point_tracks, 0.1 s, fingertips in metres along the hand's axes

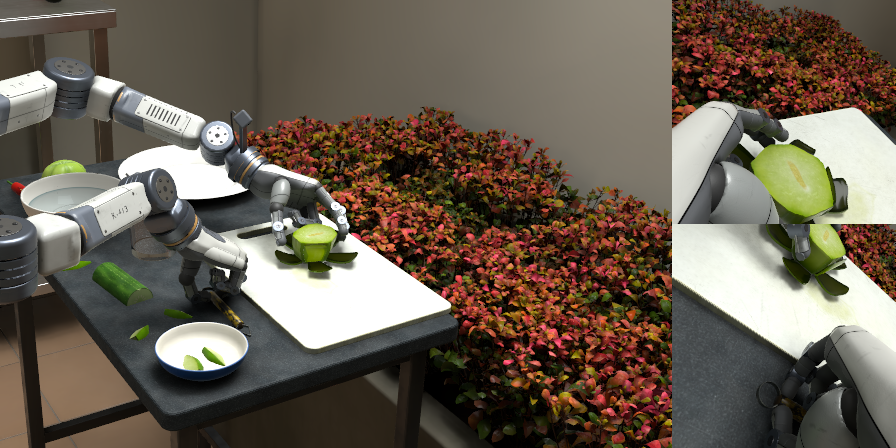R -176 115 1457, -6 91 41, 86 -16 48, 0, tips 18 35 106, 19 56 108, 7 43 64, -9 41 57, -21 40 52. L -39 16 1567, 27 85 -45, -93 12 -34, 85, tips 15 3 124, 23 -97 125, 6 -98 125, -10 -41 66, -21 -39 60. Camera 722, 5 -91 -42
0: (214.5, 227.0, 1.408)
1: (207.5, 303.6, 1.452)
2: (220.4, 300.8, 1.462)
3 thumb: (0.018, 0.035, 0.106)
4 index: (0.019, 0.056, 0.108)
5 middle: (0.007, 0.043, 0.064)
6 ring: (-0.009, 0.041, 0.057)
7 little: (-0.021, 0.040, 0.052)
10: (291.1, 169.4, 1.620)
11: (278.0, 237.3, 1.549)
12: (341.7, 229.3, 1.585)
13 thumb: (0.015, 0.003, 0.124)
14 index: (0.023, -0.097, 0.125)
15 middle: (0.006, -0.098, 0.125)
16 ring: (-0.010, -0.041, 0.066)
17 little: (-0.021, -0.039, 0.060)

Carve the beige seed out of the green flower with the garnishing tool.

0: (214.4, 219.2, 1.403)
1: (207.5, 296.3, 1.447)
2: (220.3, 293.6, 1.456)
3 thumb: (0.019, 0.044, 0.102)
4 index: (0.021, 0.046, 0.103)
5 middle: (0.007, 0.044, 0.063)
6 ring: (-0.010, 0.042, 0.057)
10: (291.1, 169.4, 1.620)
11: (280.3, 237.1, 1.550)
12: (339.4, 229.6, 1.583)
13 thumb: (0.015, -0.003, 0.124)
14 index: (0.023, -0.092, 0.125)
15 middle: (0.006, -0.093, 0.125)
16 ring: (-0.010, -0.041, 0.065)
